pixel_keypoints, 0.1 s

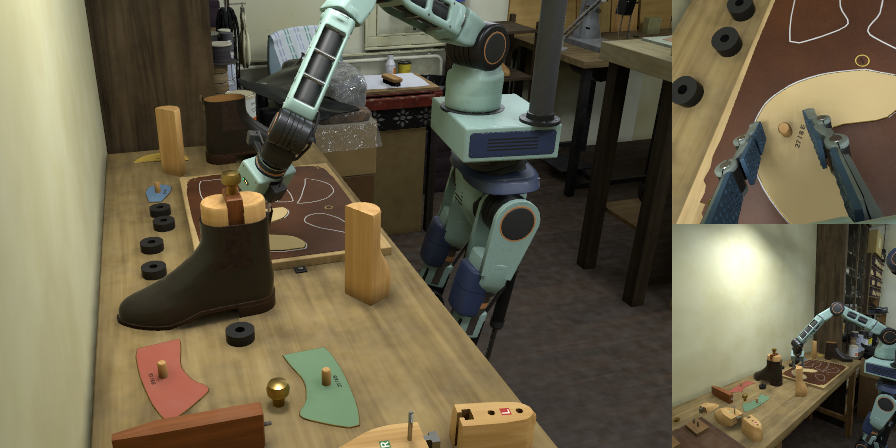R -201 -11 1443, -42 55 72, 70 -31 65, 48. Base. Camera 658, 0 -91 -42

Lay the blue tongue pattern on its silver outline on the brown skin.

R422426495389485495415470495
